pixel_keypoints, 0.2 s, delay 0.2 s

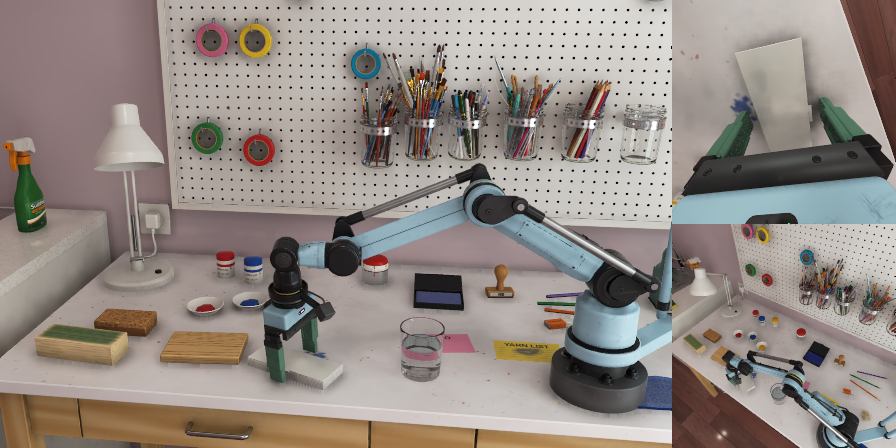R -76 247 1262, 5 92 40, -52 36 -78, 94. Camera 1455, 0 -95 -31

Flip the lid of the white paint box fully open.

R453615500471682493444719508
